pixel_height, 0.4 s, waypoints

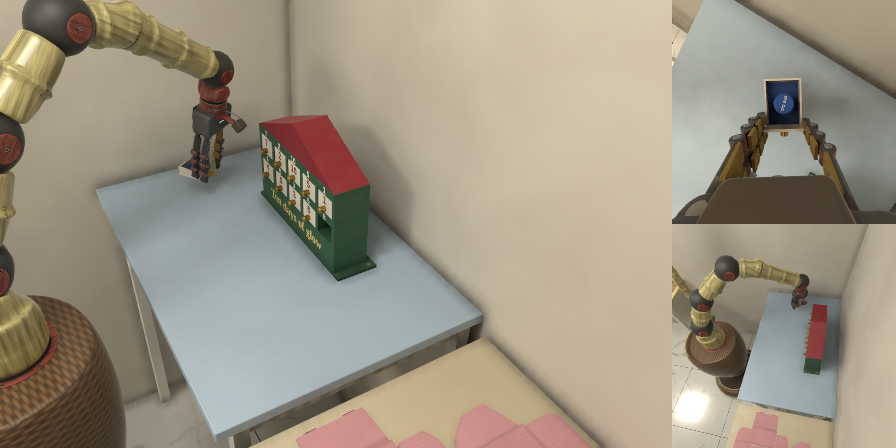R -314 806 1357, -18 98 10, 46 0 89, 55. Base. Camera 881, 1 59 81, 100 -1 0

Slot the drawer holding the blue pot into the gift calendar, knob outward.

R220165114500570500497 B500500500
